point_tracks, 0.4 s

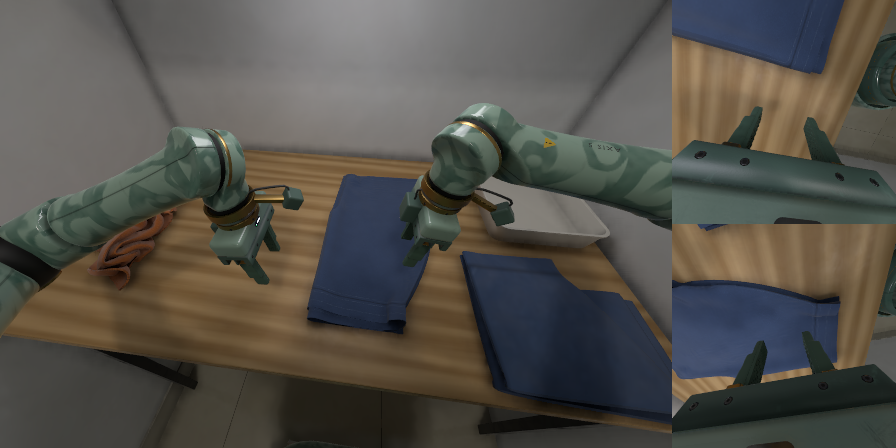R 134 42 445, -14 64 75, -12 74 -66, 50. L -124 68 439, 15 67 73, -12 74 -66, 59. Base. Head 7 47. Camera 1259, 0 -68 -74
0: (438.1, 199.0, 0.355)
1: (406.8, 231.2, 0.468)
2: (409.6, 262.1, 0.422)
10: (237.7, 214.2, 0.352)
11: (259.6, 280.1, 0.413)
12: (273.0, 243.0, 0.466)
base: (0.000, 0.000, 0.000)
head: (0.120, 0.828)

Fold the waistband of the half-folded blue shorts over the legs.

0: (433.7, 227.7, 0.332)
1: (402.8, 252.4, 0.447)
2: (405.0, 287.9, 0.403)
10: (261.9, 233.6, 0.338)
11: (281.9, 294.2, 0.406)
12: (291.7, 258.8, 0.450)
